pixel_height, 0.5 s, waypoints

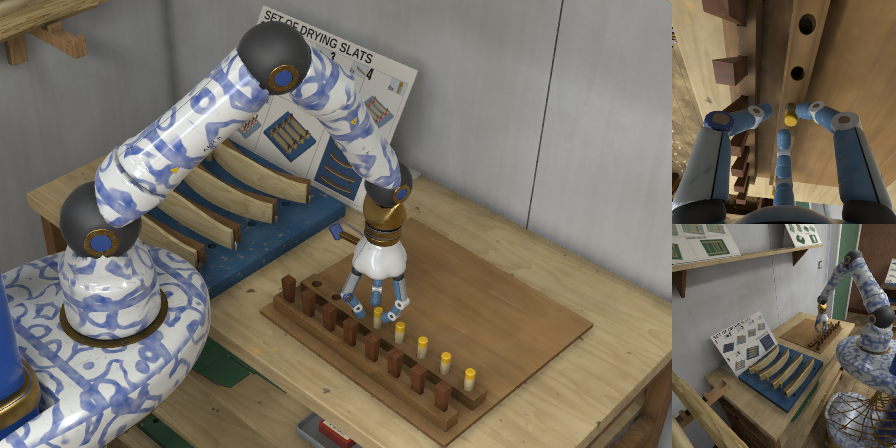R 83 1164 1311, -5 100 -3, 92 6 38, 32, tips 0 -24 147, 21 12 147, -21 12 147. Base. Camera 1240, 1 60 80, 100 -2 0

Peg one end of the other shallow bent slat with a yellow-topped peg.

R373310069500500499493t500504500i496497500m504497500 B500500500
